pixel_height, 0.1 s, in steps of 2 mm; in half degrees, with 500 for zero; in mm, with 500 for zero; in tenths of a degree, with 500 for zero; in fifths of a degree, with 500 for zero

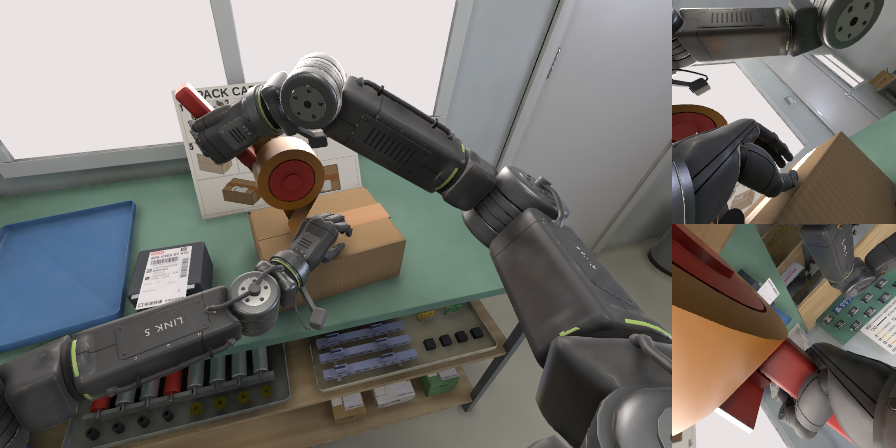R -192 227 457, -63 23 74, -63 41 -67, 0, tips 7 32 87, 16 26 84, 5 24 67, -6 22 66, -15 24 67. L 12 402 414, 45 61 65, -34 79 -51, 12, tips 13 -28 103, 18 -53 105, 4 -53 105, -10 -53 102, -23 -55 92. Base. Head -26 41. Camera 1345, 0 66 75, 100 0 0

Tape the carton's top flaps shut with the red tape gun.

R191142556501500500500t502508494i500501501m500500498r500500496l502497493 L342241468499500500532t501532501i500500500m500499500l501500500 B500500500
